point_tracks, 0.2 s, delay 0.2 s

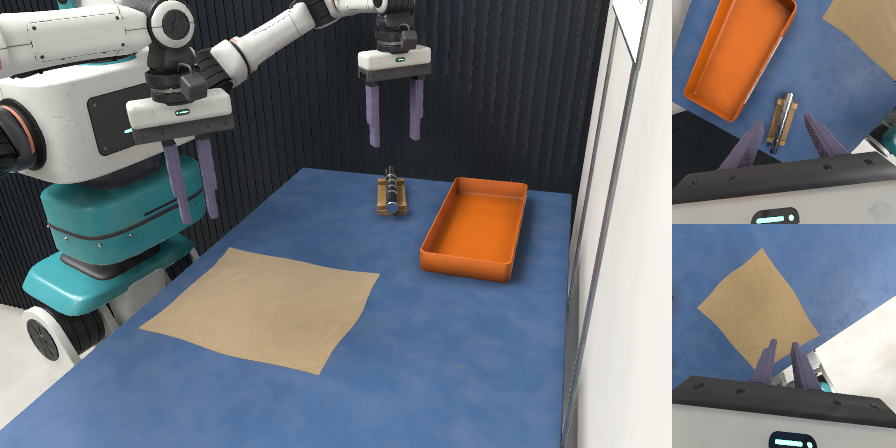R -198 -19 806, 6 89 46, -92 22 -32, 27. L 116 -172 1097, 5 89 45, -94 20 -29, 75. Base. Camera 515, -5 -89 -45
0: (182.9, 129.9, 0.751)
1: (214.0, 206.4, 0.813)
2: (181.5, 213.5, 0.798)
10: (393.6, 73.9, 1.043)
11: (371.8, 139.3, 1.084)
12: (415.7, 131.8, 1.111)
base: (0.000, 0.000, 0.000)

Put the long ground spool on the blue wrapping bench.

0: (145.4, 169.0, 0.718)
1: (179.9, 248.1, 0.774)
2: (146.4, 251.4, 0.771)
10: (390.2, 92.1, 1.108)
11: (367.9, 150.8, 1.162)
12: (413.3, 147.8, 1.164)
